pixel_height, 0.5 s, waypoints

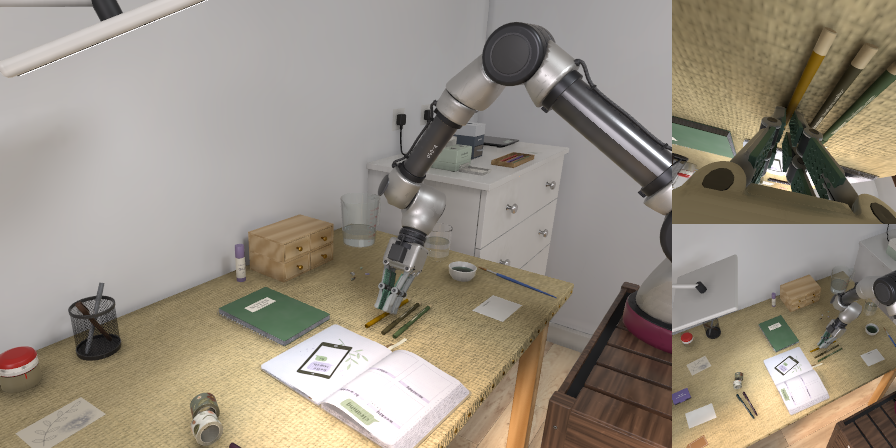R 121 534 995, -35 84 -42, 77 1 -64, 8. Camera 563, 0 33 94, 100 -1 0

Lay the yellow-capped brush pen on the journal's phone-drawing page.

R378292074500506500492
